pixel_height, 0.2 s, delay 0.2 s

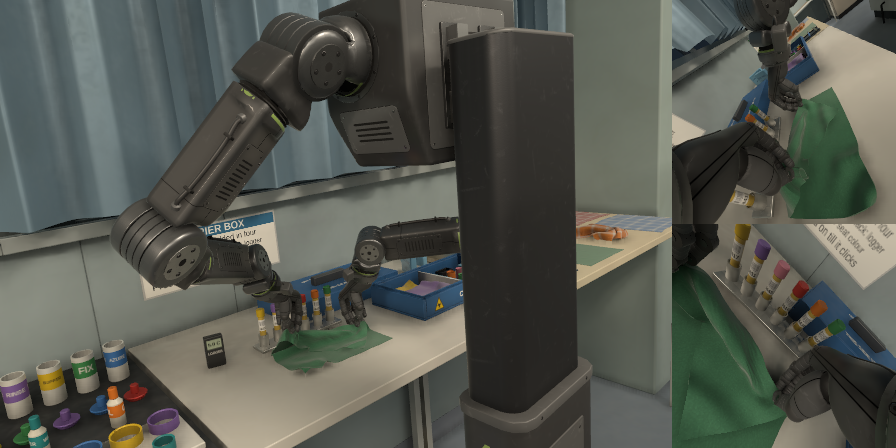R 3 448 1097, 13 98 -16, -64 21 74, 0, tips 15 37 101, 17 50 105, 3 49 104, -11 46 102, -23 47 92. L -133 402 989, 2 100 4, -45 5 -89, 0, tips 12 -37 102, 17 -48 105, 3 -46 104, -11 -43 102, -23 -44 92. Base. Camera 473, -2 19 98, 99 10 0

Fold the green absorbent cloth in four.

R356322025500500500501t500511495i500489496m500496498r500500500l500500500 L300339056500500500501t502487494i500510496m501504498r500499500l500499500 B500500500
